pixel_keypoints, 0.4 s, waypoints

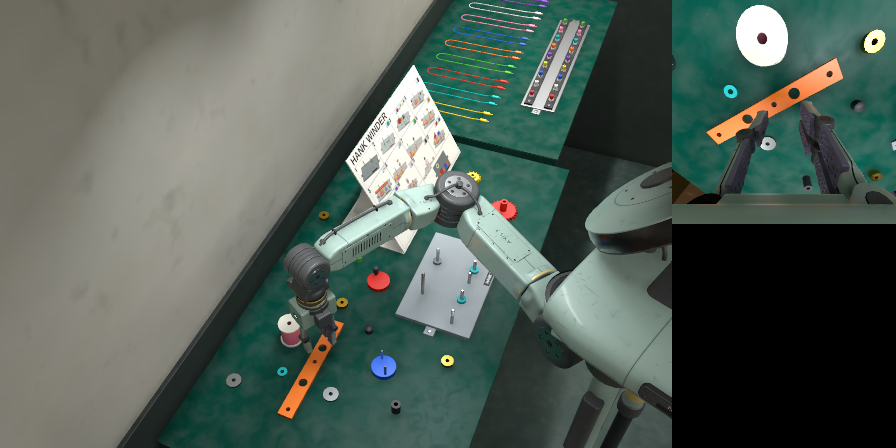R -39 251 1532, 7 69 72, 82 -45 35, 40. Base. Camera 1361, -6 -68 -73

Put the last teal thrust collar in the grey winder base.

R439652499436713496456686502 B500500500
